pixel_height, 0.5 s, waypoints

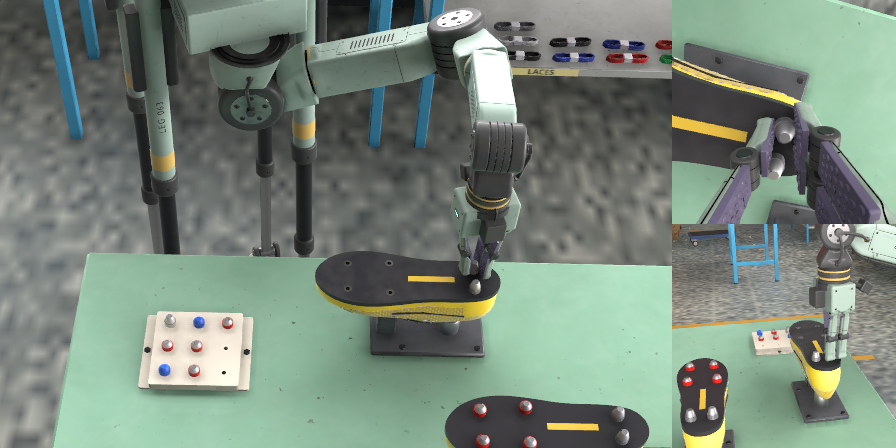R 254 1303 1057, 0 100 0, 97 0 23, 15. Base. Camera 1460, 3 76 65, 100 -4 0

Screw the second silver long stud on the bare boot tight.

R473261157500447500515 B500500500
